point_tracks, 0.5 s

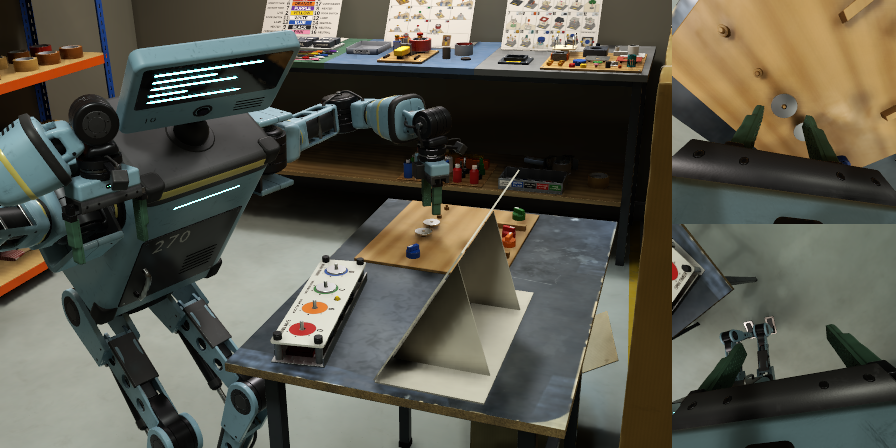R -367 33 1332, 3 93 37, -67 29 -68, 109. L 234 -45 1999, 4 93 37, 26 35 -90, 54. Base. Camera 776, -4 -93 -37
0: (100.5, 173.3, 1.288)
1: (143.6, 231.3, 1.376)
2: (75.4, 255.8, 1.288)
10: (430.8, 157.6, 1.954)
11: (436.0, 209.5, 1.966)
12: (424.9, 199.7, 2.032)
base: (0.000, 0.000, 0.000)

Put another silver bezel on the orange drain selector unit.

0: (100.7, 173.3, 1.288)
1: (143.7, 231.4, 1.376)
2: (75.5, 255.8, 1.288)
10: (430.8, 171.0, 1.967)
11: (436.0, 222.5, 1.978)
12: (425.0, 212.2, 2.044)
